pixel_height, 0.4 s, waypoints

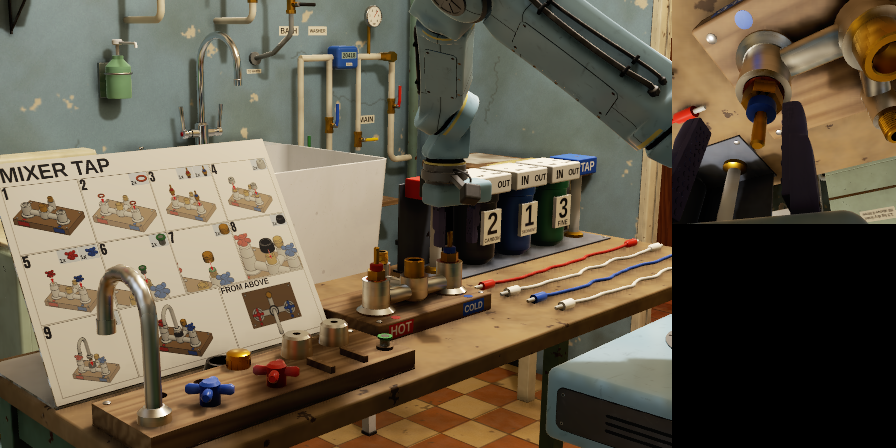R 163 311 1395, 0 100 0, -87 0 -50, 50. Base. Camera 399, 0 20 98, 100 0 0

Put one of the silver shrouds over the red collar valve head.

R429217125500446500499 B500500500
